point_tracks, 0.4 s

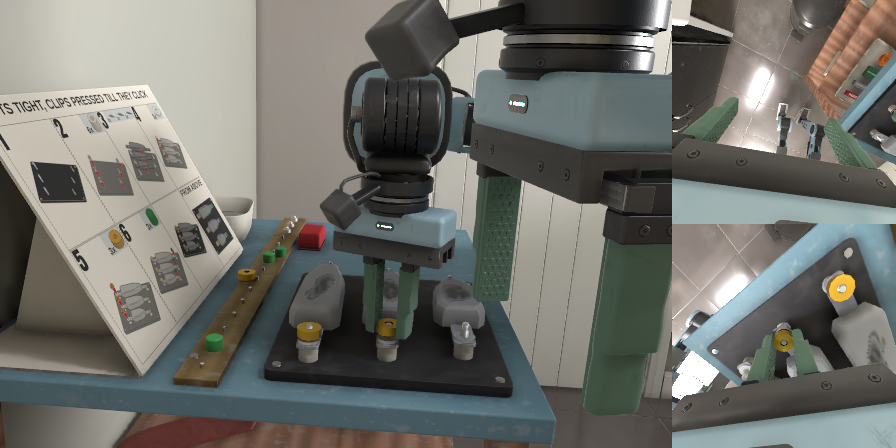R 54 100 614, -3 97 26, -88 -14 44, 22. L 102 49 299, -3 97 25, -16 -26 95, 110. Base. Camera 303, 3 -97 -25
0: (394.4, 206.6, 0.583)
1: (407.3, 325.2, 0.604)
2: (369.3, 316.2, 0.623)
10: (571.0, 73.3, 0.269)
11: (487.6, 276.4, 0.361)
12: (618.5, 388.4, 0.237)
base: (0.000, 0.000, 0.000)

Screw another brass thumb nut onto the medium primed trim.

0: (394.2, 206.6, 0.583)
1: (391.3, 324.7, 0.604)
2: (384.8, 316.8, 0.623)
10: (570.4, 74.2, 0.269)
11: (487.1, 276.9, 0.362)
12: (617.7, 389.2, 0.238)
